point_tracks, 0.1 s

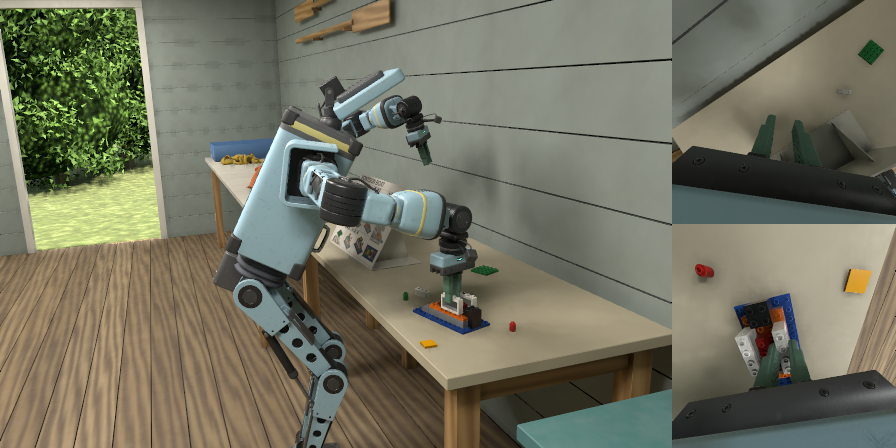R 297 186 1499, 4 97 23, -84 16 -52, 14. L 338 -234 2175, 35 91 22, -44 37 -82, 24. Base. Camera 615, -4 -97 -23
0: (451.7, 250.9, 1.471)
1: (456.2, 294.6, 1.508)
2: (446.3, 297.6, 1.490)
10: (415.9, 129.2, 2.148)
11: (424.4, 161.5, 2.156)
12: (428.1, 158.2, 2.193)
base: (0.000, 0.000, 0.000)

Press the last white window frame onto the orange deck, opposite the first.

0: (451.7, 253.3, 1.472)
1: (454.3, 297.5, 1.505)
2: (448.4, 299.3, 1.494)
10: (415.8, 129.2, 2.148)
11: (424.3, 161.5, 2.157)
12: (428.0, 158.1, 2.193)
